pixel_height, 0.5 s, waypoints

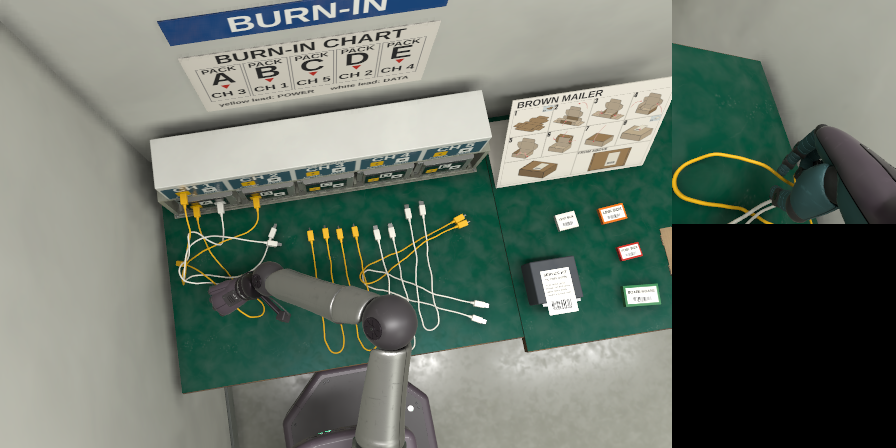R -267 1496 100, -21 94 27, -79 -1 -61, 4, tips 15 33 124, 15 61 125, 6 44 74, -10 40 66, -21 39 60. Base. Camera 1581, 0 98 19, 100 0 0

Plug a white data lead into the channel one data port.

R227295086500500500496t500505500i500494500m500500500r500500499l500500500 B500500500
